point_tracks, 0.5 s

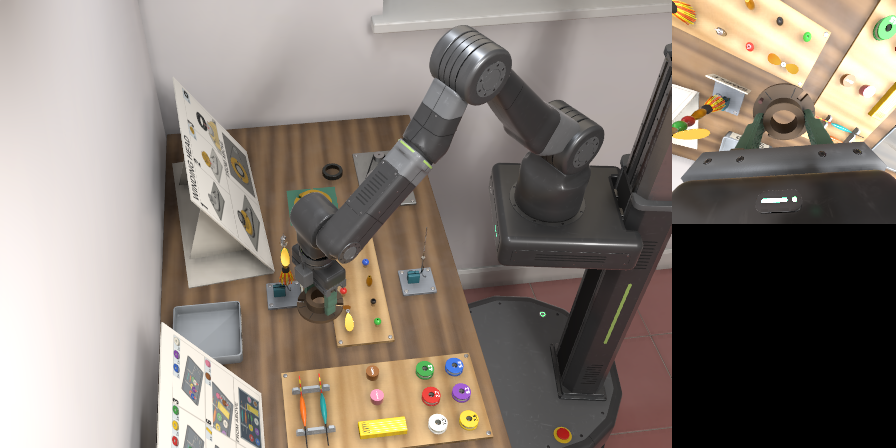R -32 145 1529, 1 69 73, 61 57 -55, 56. Camera 1341, 0 -69 -72
0: (317.3, 256.8, 1.442)
1: (307.3, 285.1, 1.550)
2: (330.5, 309.1, 1.508)

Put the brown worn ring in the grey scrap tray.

0: (239.1, 268.7, 1.442)
1: (242.6, 295.4, 1.551)
2: (246.9, 321.6, 1.506)
